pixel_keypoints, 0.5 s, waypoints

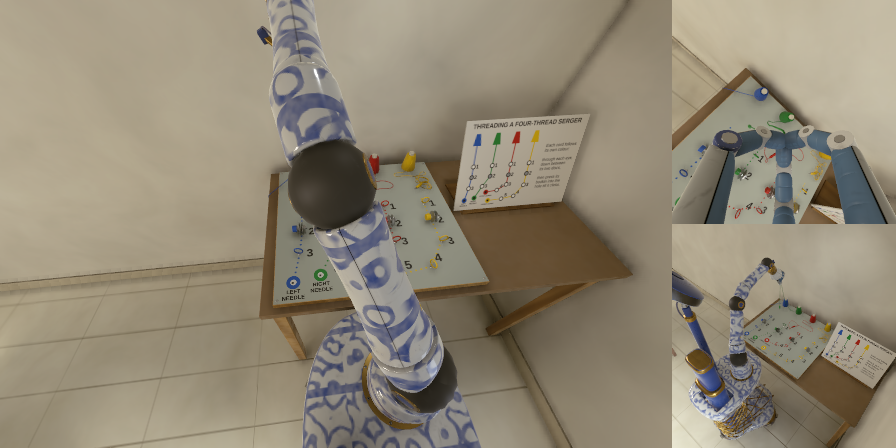R -90 -328 619, -8 6 100, 93 -35 9, 0, tips 0 -5 135, 6 5 135, -7 4 135. Base. Head -7 51. Camera 1429, 0 -62 -78

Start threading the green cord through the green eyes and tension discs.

R460257500459310500470305501t500507495i492494493m509495493 B500500500
